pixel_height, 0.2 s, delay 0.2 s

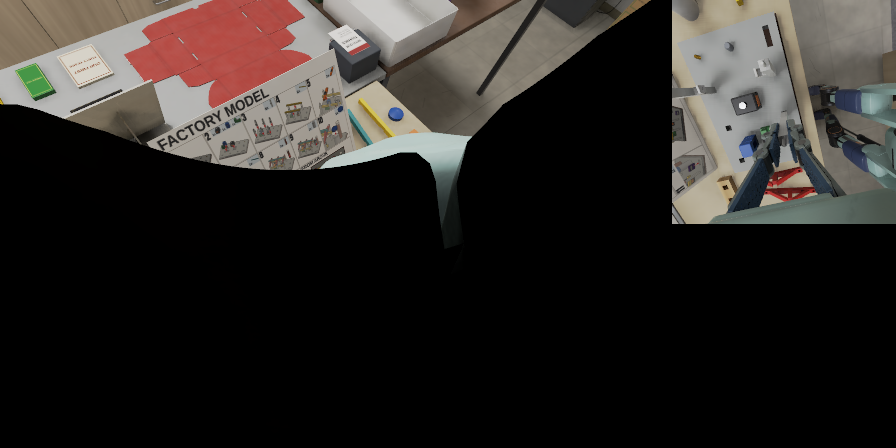R 68 603 116, 1 100 1, 64 0 -77, 13. Base. Camera 741, 10 92 39, 99 -10 0

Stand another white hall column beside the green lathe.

R337294121500500500487 B500500500
